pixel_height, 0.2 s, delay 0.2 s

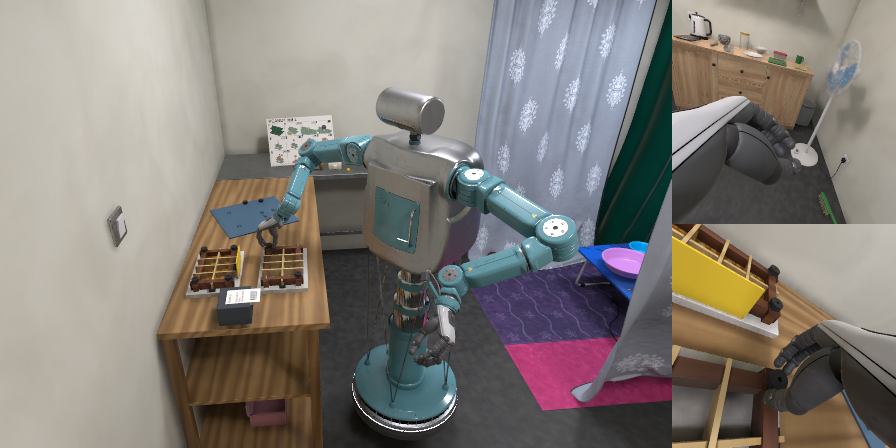R -292 955 1632, 0 100 0, -92 0 39, 31, tips 15 23 124, 23 70 126, 7 69 125. L 186 799 829, -76 57 -32, -39 0 92, 13, tips 15 -33 124, 21 -61 125, 4 -61 125. Base. Camera 1020, -1 47 88, 100 1 0

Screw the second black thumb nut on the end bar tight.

R267244066499398500499t500501500i500499500m500501500 L416354222500500500499t500500500i500500500m500501500 B500500500
